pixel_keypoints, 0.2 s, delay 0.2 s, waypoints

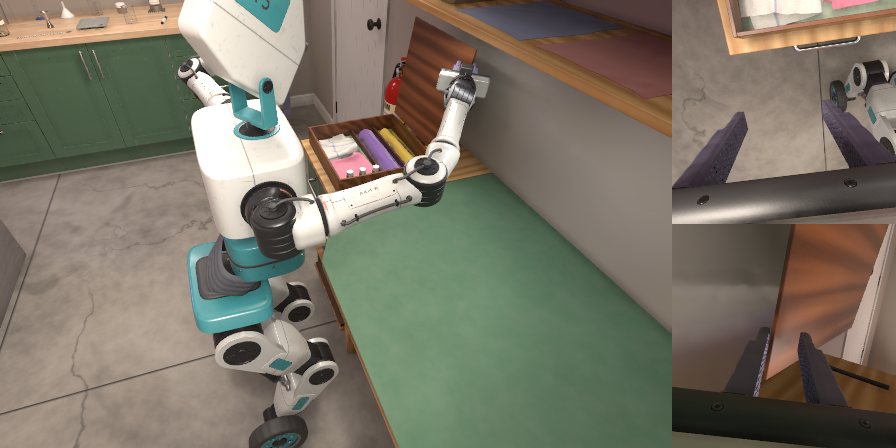R 381 -460 1184, 30 -59 75, -95 -24 19, 34. L -181 -410 1403, 1 76 65, 32 62 -72, 89. Base. Camera 812, -1 -75 -66

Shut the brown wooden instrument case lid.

R622287498632267498617264497 L444271501451334498444312503 B500500500
